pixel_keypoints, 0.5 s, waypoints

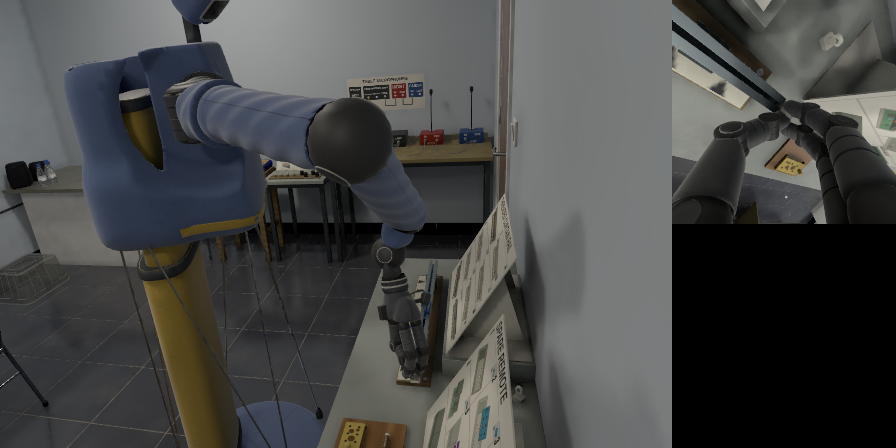R 167 323 1104, 19 98 2, 36 -5 -93, 0, tips 0 -3 174, 15 8 177, -15 5 176. Base. Camera 798, -10 -92 -37

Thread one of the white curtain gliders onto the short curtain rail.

R562637492571710501575714501t500521488i500481490m500485492 B500500500
